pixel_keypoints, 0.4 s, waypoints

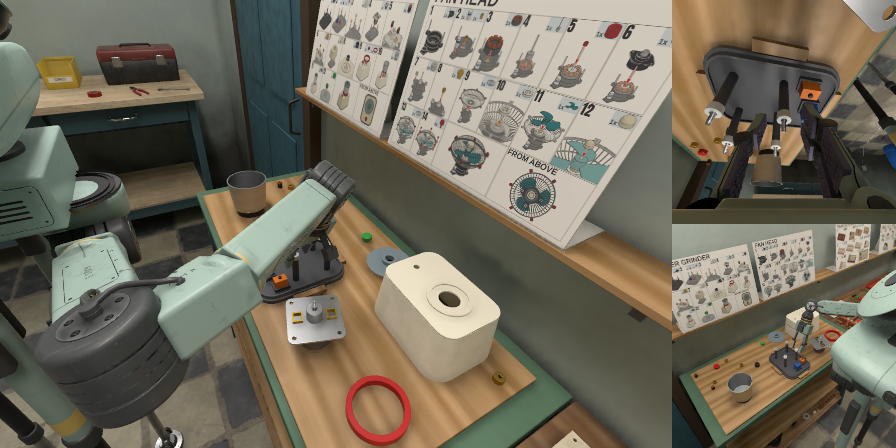R -90 62 759, -32 50 80, -78 34 -52, 44. Base. Camera 615, 3 -81 -58

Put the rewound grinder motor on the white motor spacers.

R473494479471527482449546479 B500500500
